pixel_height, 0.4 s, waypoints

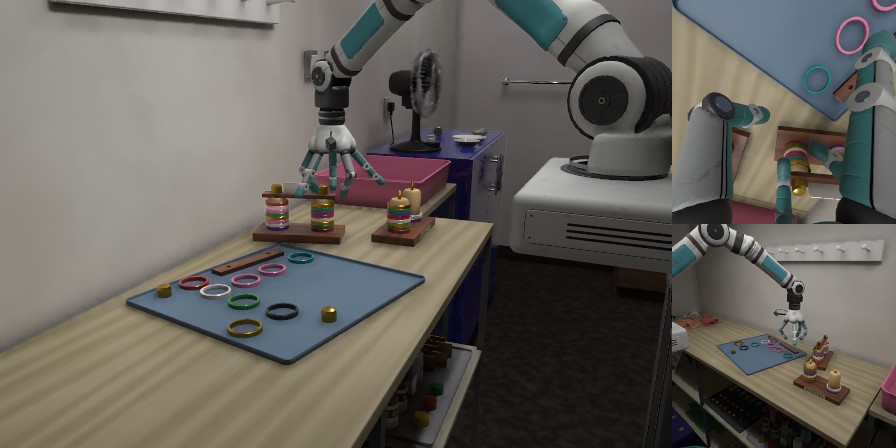R -8 289 1331, 1 100 -1, -58 1 82, 62, tips 0 -39 141, 111 -36 131, 23 32 141, -23 31 141, -112 -36 130. Base. Camera 443, 0 27 96, 100 0 0

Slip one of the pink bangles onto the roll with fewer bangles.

R284210133500484500500t500500500i502499498m500500500r500500500l499500499 B500500500
